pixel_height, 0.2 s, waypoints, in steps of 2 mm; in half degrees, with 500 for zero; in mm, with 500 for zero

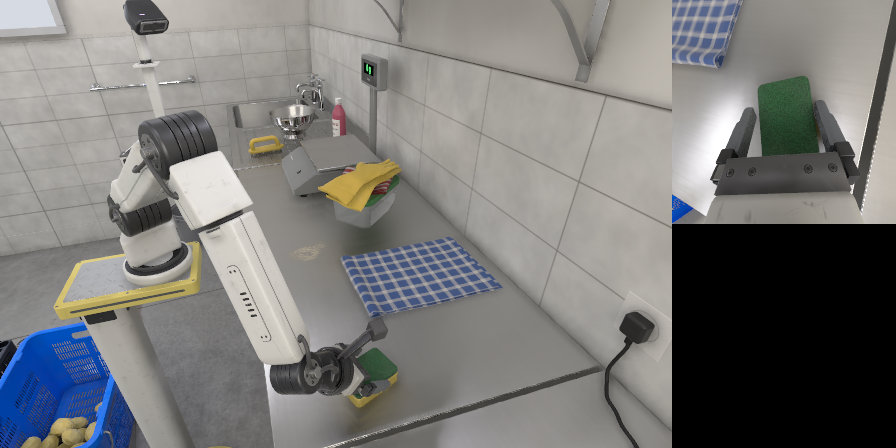R 35 563 441, 57 63 53, 57 16 -81, 68. Camera 1501, -2 52 86, 100 4 0

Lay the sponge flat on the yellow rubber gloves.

R366369465491500494500
